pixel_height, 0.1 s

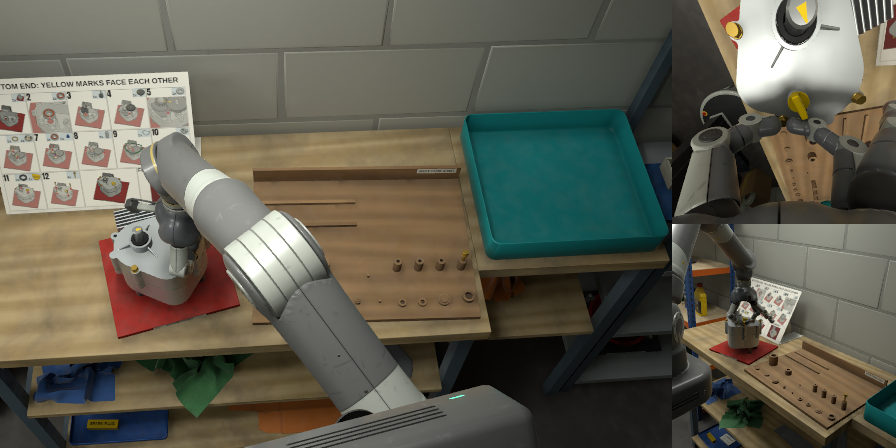R -218 1273 752, 0 100 0, 20 0 98, 5, tips 0 -16 158, 30 124 157, 0 13 160, -30 124 157. Base. Camera 1441, 4 84 54, 100 -4 0

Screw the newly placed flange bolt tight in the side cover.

R191252167500504500498t500499500i500500500m500497500r500500500 B500500500
